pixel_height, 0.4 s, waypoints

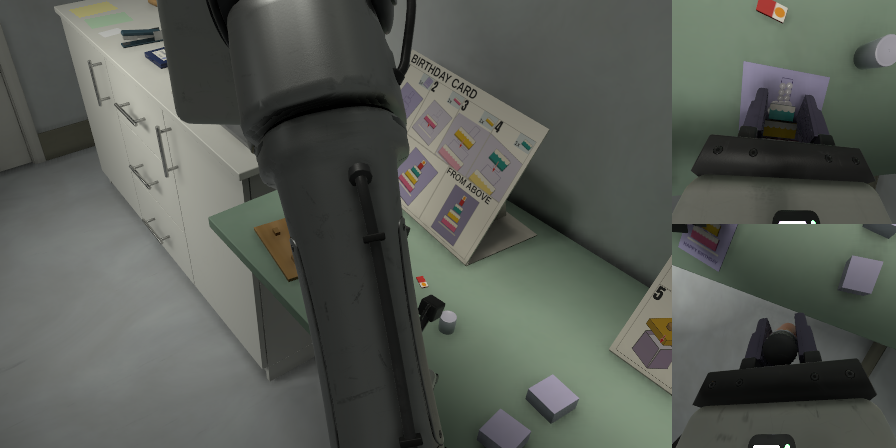R 91 688 525, 24 82 53, 91 0 -42, 28. L 88 801 803, 46 86 23, 44 0 -90, 38. Base. Camera 825, 0 62 79, 100 0 0

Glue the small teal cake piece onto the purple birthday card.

R402385138500500500472 L378289026500501500500 B500500500
